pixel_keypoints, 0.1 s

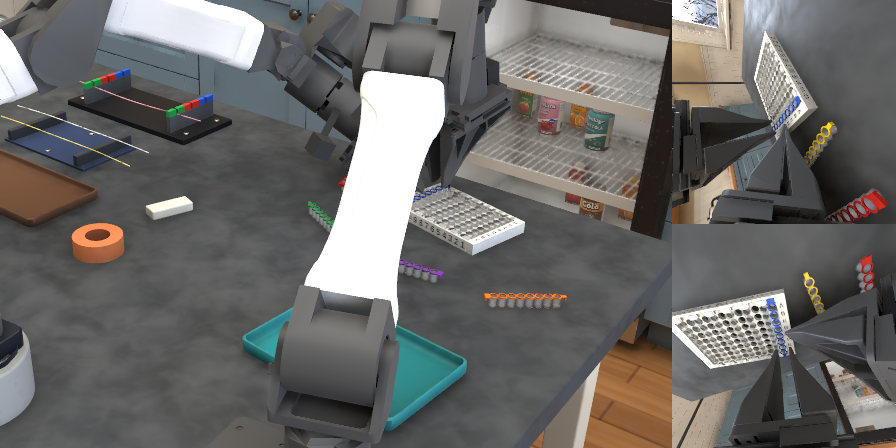R 122 -57 1134, 12 79 60, -66 -38 65, 15. L 93 -47 1139, 80 60 3, -50 63 60, 0. Camera 510, 4 -88 -47

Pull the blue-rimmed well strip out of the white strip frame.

R596298503611438504593424502 L497347500
